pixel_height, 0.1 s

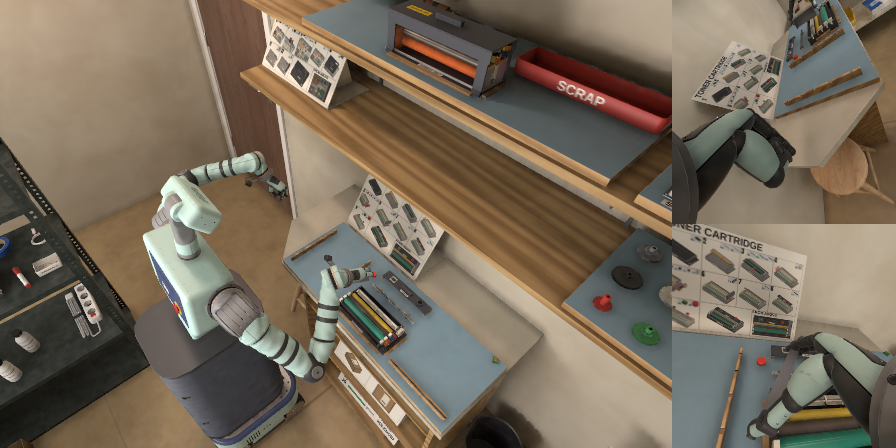R 34 1279 899, -9 87 49, 98 0 19, 81, tips 12 -18 99, 18 94 101, 3 93 103. L -274 1267 1292, 0 100 0, -96 0 28, 0, tips 18 -37 68, 14 -40 105, 5 -36 63. Base. Camera 1418, -2 74 67, 100 3 0

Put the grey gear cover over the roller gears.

R353275139500481500500t499510503i499489504m500493501 L279198151t501500501i500500500m500500500
